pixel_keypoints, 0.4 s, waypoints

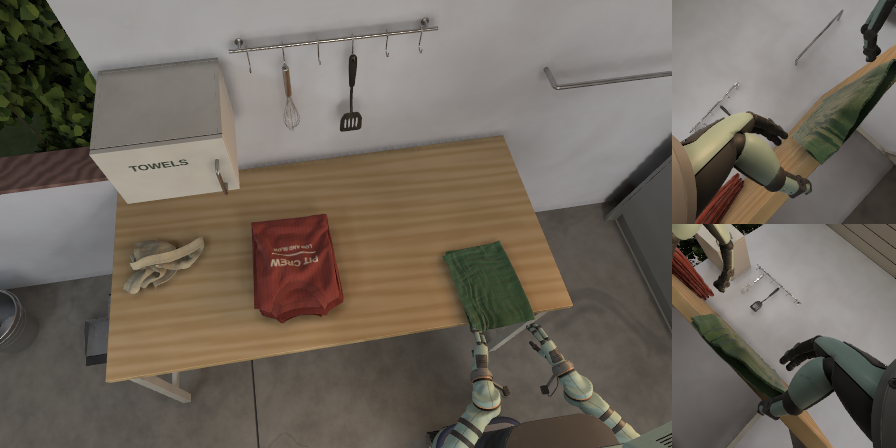R 635 364 1516, -31 -32 89, -26 -88 -41, 55, tips 12 6 105, 18 73 106, 3 73 105. L 445 377 1489, 0 -22 98, -1 98 22, 60, tips 12 -3 105, 18 -76 106, 3 -76 106. Base. Camera 2335, 0 -46 -89

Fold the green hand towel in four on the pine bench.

R718693508695675510696644508t500497500i500503500m500502500 L660707524645688524647654513t500501500i500500500m500499500 B500500500
